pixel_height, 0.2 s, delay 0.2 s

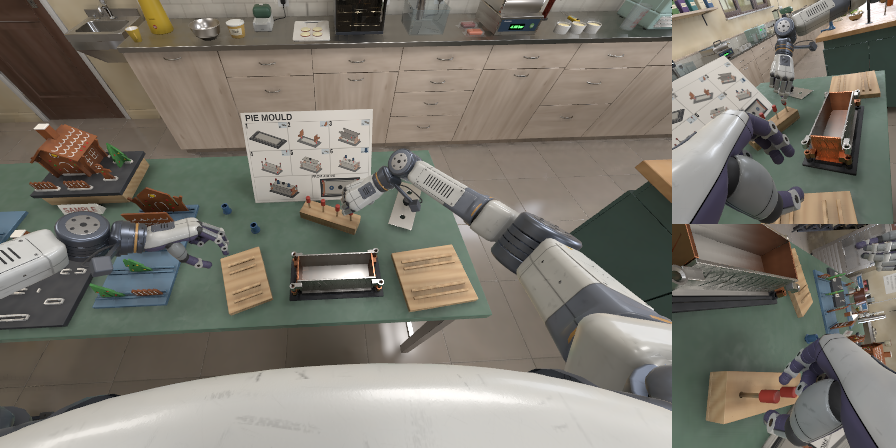R 49 625 495, -24 89 38, -84 0 -55, 19, tips 15 23 125, 15 71 126, 6 44 75, -10 41 66, -22 39 60. L -279 526 277, 45 88 -11, -72 28 -64, 33, tips 15 -23 124, 24 -71 125, 6 -71 125, -10 -40 66, -21 -39 60. Base. Head -3 55. Camera 725, 0 82 57, 100 0 0

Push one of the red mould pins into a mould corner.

R351210087500500500489t500507500i500491500m500500500l500500500 L214255199500500500501t500500500i500500500m500499500r500500500l500500499 B500500500 E500500
